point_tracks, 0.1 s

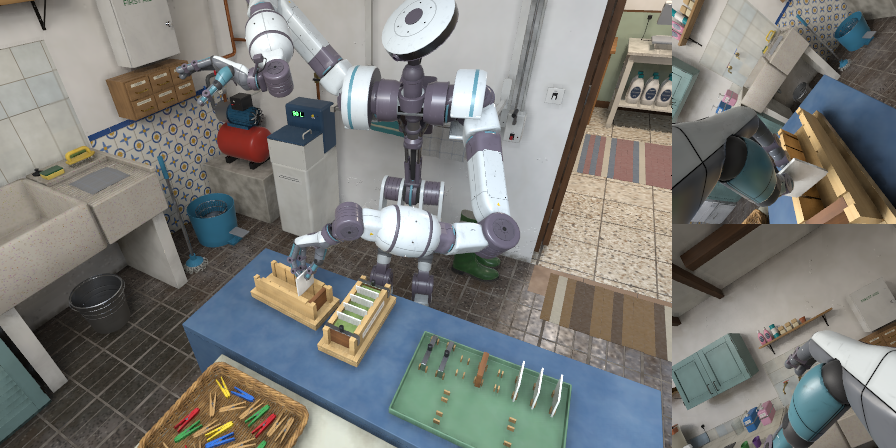R -419 -405 1207, -83 53 -16, -55 -74 40, 119, tips 21 -14 152, 30 130 154, 6 130 155. L -96 152 1281, -21 92 33, 84 34 -42, 0, tips 21 -49 152, 30 -66 154, 6 -68 154. Base. Camera 1024, -5 -81 -58
0: (227.7, 65.2, 1.226)
1: (201.7, 99.2, 1.179)
2: (182.4, 70.5, 1.235)
3: (0.021, -0.014, 0.152)
4: (0.030, 0.130, 0.154)
5: (0.006, 0.130, 0.155)
10: (311.3, 236.8, 1.242)
11: (306.6, 273.2, 1.277)
12: (301.4, 270.6, 1.286)
13: (0.021, -0.049, 0.152)
14: (0.030, -0.066, 0.154)
15: (0.006, -0.068, 0.154)
base: (0.000, 0.000, 0.000)

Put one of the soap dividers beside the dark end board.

10: (311.4, 237.7, 1.244)
11: (306.7, 274.0, 1.279)
12: (301.5, 271.5, 1.288)
13: (0.023, -0.070, 0.144)
14: (0.029, -0.051, 0.148)
15: (0.006, -0.062, 0.151)
